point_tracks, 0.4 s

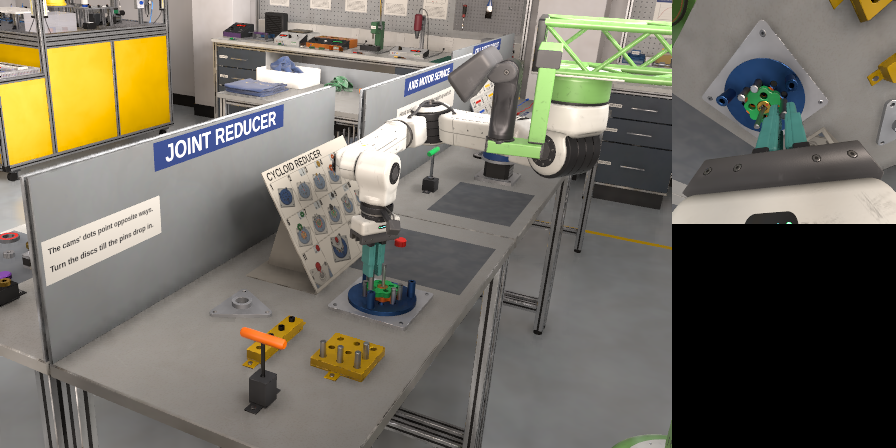R 78 98 1477, -5 93 36, -86 15 -48, 10. Base. Camera 1570, 4 -93 -36
0: (375.0, 216.4, 1.433)
1: (377.0, 267.0, 1.484)
2: (365.3, 269.5, 1.469)
base: (0.000, 0.000, 0.000)

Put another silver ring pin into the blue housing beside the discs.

0: (374.2, 225.5, 1.440)
1: (374.4, 276.0, 1.489)
2: (366.5, 277.7, 1.479)
